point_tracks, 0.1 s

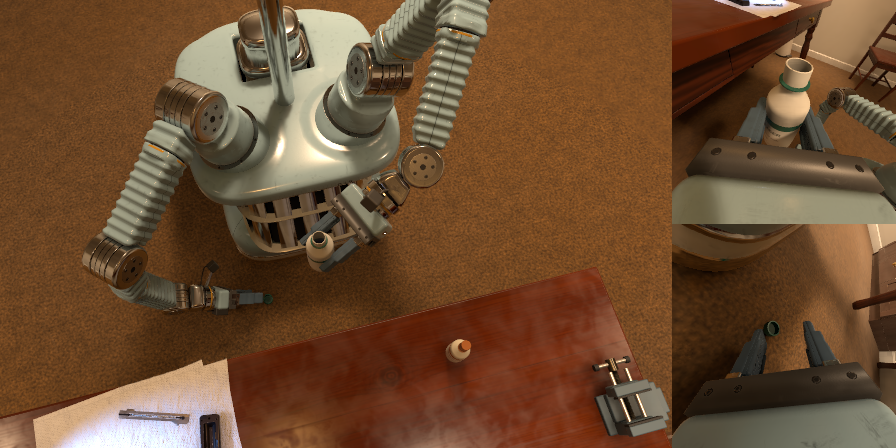R -230 201 1624, 81 4 58, 58 4 -81, 53. L -30 48 988, -75 64 13, -60 -75 28, 46. Camera 1663, 0 -34 -94
0: (211.4, 296.7, 1.554)
1: (245.9, 293.6, 1.654)
2: (258.1, 297.2, 1.594)
10: (371.4, 205.4, 0.972)
11: (305.9, 236.6, 0.997)
12: (328.8, 266.6, 0.979)

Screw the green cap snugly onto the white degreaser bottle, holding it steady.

0: (207.8, 295.3, 1.568)
1: (246.2, 287.6, 1.655)
2: (253.9, 302.7, 1.599)
10: (371.6, 205.4, 0.972)
11: (307.0, 237.9, 0.996)
12: (327.9, 265.2, 0.980)
